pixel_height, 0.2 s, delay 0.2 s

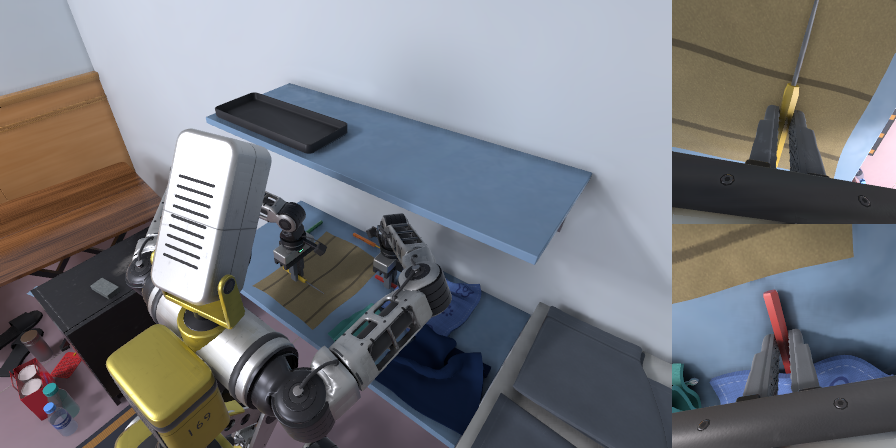R 132 860 798, 0 100 1, 64 -1 77, 12. L -133 835 810, -1 100 0, -65 0 -76, 12. Base. Camera 873, -2 63 78, 100 3 0

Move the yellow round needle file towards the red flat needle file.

R389281013500500500488 L297279017500500500488 B500500500
